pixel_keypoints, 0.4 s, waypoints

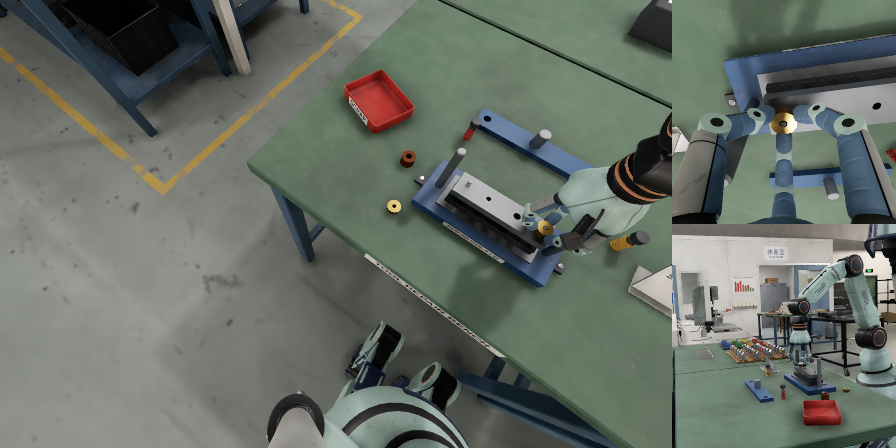R 357 6 483, 0 36 93, -24 -90 35, 22, tips 0 -19 146, 17 9 146, -16 9 145. Base. Camera 534, 0 -36 -93

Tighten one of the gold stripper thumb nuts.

R771454497708514504709493492t500516491i479489487m519487488 B500500500
